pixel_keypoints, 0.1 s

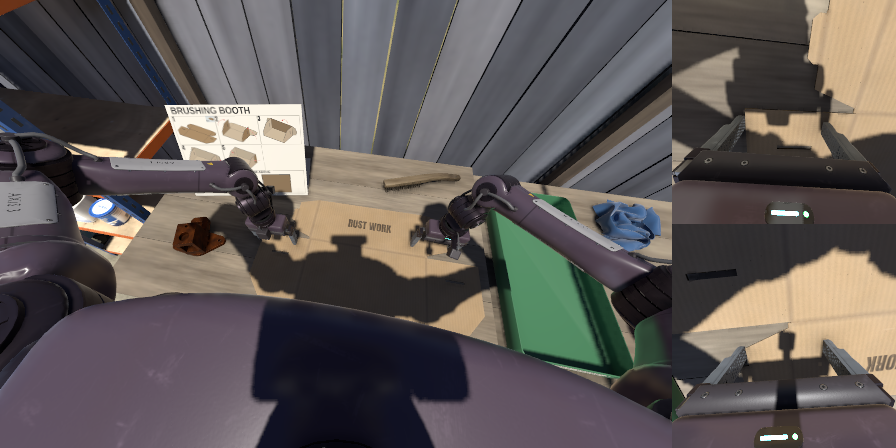R 309 72 724, -5 49 87, -98 -19 5, 110. L -194 46 739, 7 51 86, 98 13 -15, 110. Base. Camera 681, 0 -50 -87

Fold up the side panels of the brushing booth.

R605506501608537502568525499 L423491503454524502418515503 B500500500
